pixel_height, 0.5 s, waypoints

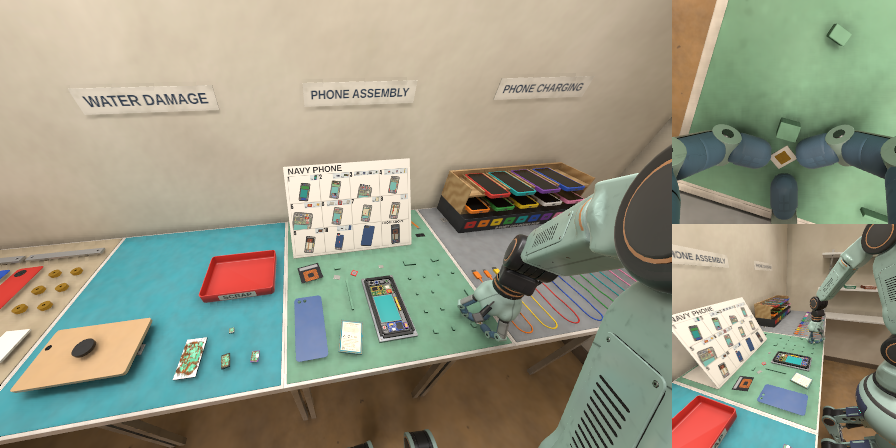R 378 577 290, -1 100 0, -6 0 100, 19, tips 0 -18 132, 15 9 132, -15 9 132. Base. Camera 576, 0 64 77, 100 0 0

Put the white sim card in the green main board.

R478321000500500500487t500506500i495497500m505497500 B500500500
